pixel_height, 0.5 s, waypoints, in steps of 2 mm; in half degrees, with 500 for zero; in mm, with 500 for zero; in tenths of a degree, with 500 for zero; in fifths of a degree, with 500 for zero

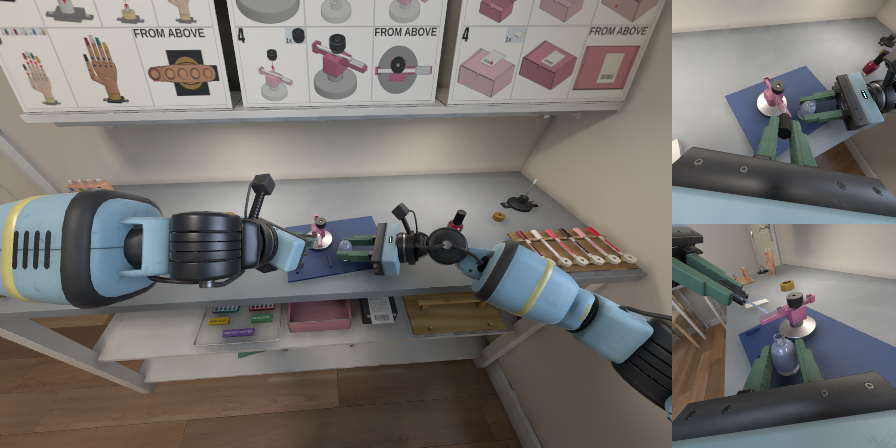R 20 400 347, -92 30 25, 26 -1 97, 32. L -63 331 307, 38 66 65, 86 0 -51, 16. Base. Head -1 43. Camera 1211, 0 68 73, 100 0 0

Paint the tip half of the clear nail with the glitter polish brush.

R344249403499500499489 L303243441500500500492 B500500500 E500499
